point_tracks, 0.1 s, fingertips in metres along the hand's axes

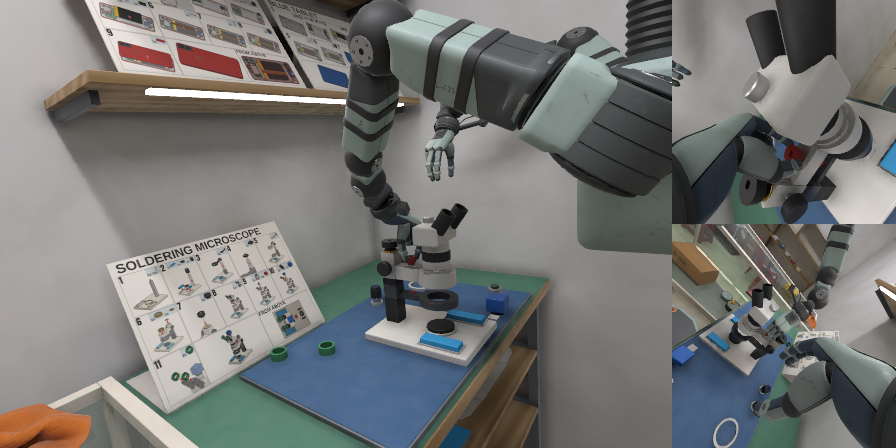R 275 -126 969, 11 98 17, -71 20 -67, 65, tips 12 1 104, 20 78 106, 6 78 105, -8 34 55. L 163 69 826, 10 98 17, -76 19 -62, 8, tips 11 -25 105, 17 -54 105, 6 -37 58, -9 -34 52. Base. Camera 420, -11 -98 -18
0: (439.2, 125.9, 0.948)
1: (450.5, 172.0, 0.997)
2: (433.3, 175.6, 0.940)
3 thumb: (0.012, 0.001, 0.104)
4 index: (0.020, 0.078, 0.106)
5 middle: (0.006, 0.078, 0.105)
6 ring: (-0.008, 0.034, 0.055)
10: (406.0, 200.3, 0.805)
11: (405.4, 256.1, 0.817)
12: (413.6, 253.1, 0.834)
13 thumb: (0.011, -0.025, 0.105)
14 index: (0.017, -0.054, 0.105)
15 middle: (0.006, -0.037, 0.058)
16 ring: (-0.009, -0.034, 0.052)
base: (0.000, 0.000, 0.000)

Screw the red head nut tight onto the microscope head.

0: (439.2, 125.9, 0.948)
1: (450.6, 172.0, 0.997)
2: (433.5, 175.6, 0.941)
5 middle: (0.006, 0.079, 0.105)
10: (406.2, 200.5, 0.805)
11: (406.8, 255.9, 0.819)
12: (412.7, 253.7, 0.832)
13 thumb: (0.008, -0.041, 0.101)
14 index: (0.019, -0.039, 0.101)
